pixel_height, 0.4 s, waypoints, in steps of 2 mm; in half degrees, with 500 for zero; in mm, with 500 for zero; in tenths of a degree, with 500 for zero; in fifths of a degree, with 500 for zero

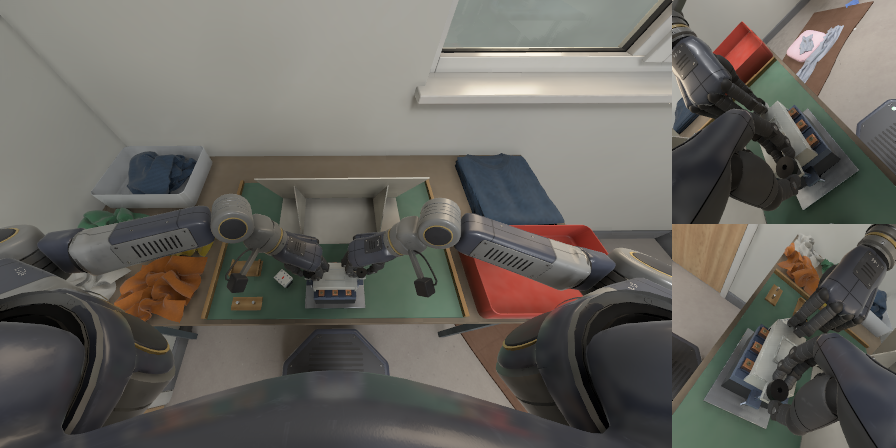R 63 533 194, 0 100 0, -100 0 4, 19, tips 15 29 124, 24 64 125, 7 62 125, -10 40 61, -21 40 55. L -70 533 188, -1 100 0, -99 -1 10, 19, tips 16 -30 124, 23 -63 125, 6 -65 125, -10 -40 60, -21 -40 54. Base. Head 0 58. Camera 1472, 0 85 53, 100 0 0

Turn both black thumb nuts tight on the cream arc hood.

R360270469500590500485t501507498i499496499m500496499r500501497l500500498 L307271470499592499485t499493498i500503499m500503499r500499497l500500498 B500500500
